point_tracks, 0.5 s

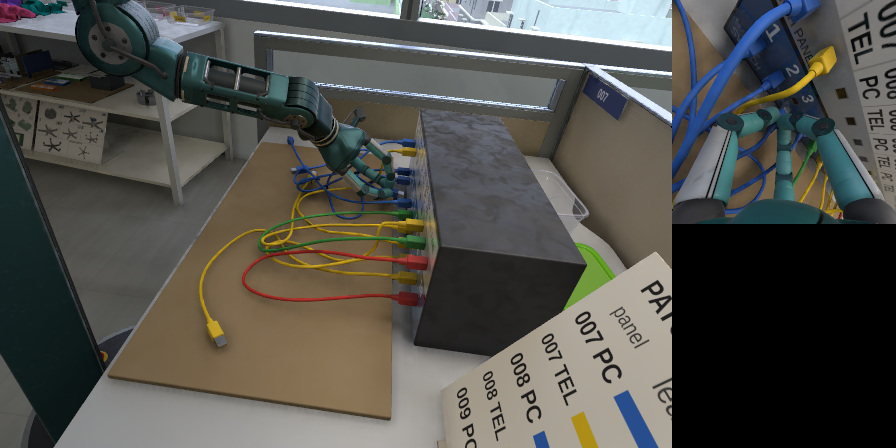R 101 -75 802, 77 57 28, 21 18 -96, 4, tips 0 -15 153, -1 0 147, -13 8 152. Base. Camera 442, 7 -82 -57
0: (339.6, 145.1, 0.768)
1: (385.4, 183.5, 0.813)
2: (389.5, 184.6, 0.790)
3: (0.000, -0.015, 0.153)
4: (-0.001, 0.000, 0.147)
5: (-0.013, 0.008, 0.152)
base: (0.000, 0.000, 0.000)

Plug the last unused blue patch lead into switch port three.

0: (342.2, 144.1, 0.763)
1: (389.3, 181.5, 0.807)
2: (393.0, 182.4, 0.787)
3: (0.000, -0.006, 0.148)
4: (-0.003, -0.001, 0.146)
5: (-0.002, 0.002, 0.146)
